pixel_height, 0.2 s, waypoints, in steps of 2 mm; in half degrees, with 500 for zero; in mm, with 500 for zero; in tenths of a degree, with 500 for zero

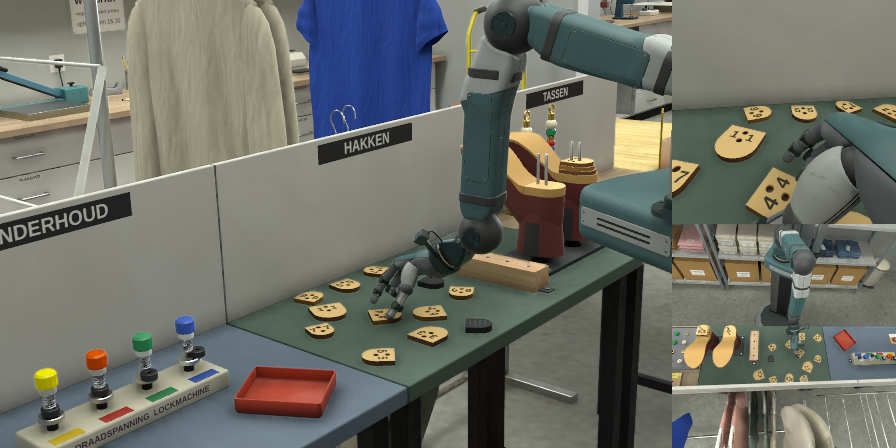R 63 612 1579, -59 79 -18, -29 0 96, 47, tips 15 4 125, 15 90 126, 6 43 74. Base. Camera 1440, -1 28 96, 100 4 0

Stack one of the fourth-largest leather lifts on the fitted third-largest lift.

R383304414493513524501t500500500i500501500m500500500 B500500500
